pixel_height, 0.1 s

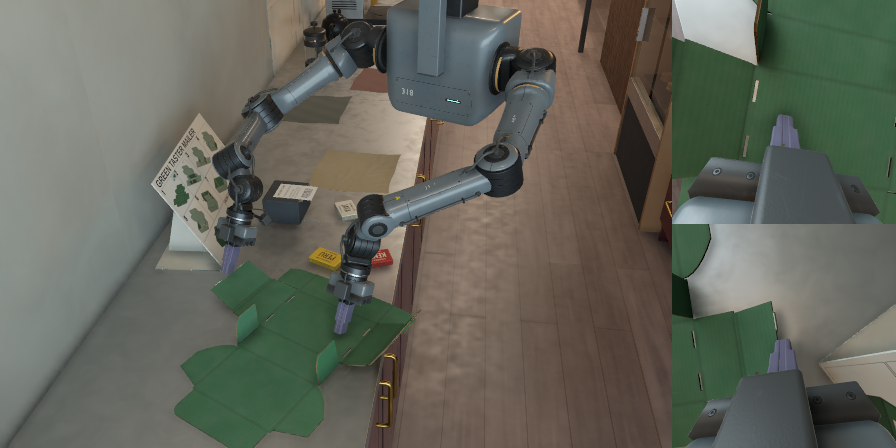R -313 1009 1347, -27 88 -38, -82 -1 57, 0. L -31 1043 1151, -27 88 -39, -82 0 57, 0. Base. Camera 1063, -2 55 84, 100 4 0

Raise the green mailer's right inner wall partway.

R232264071499500499501 L340330010500500500501 B500500500
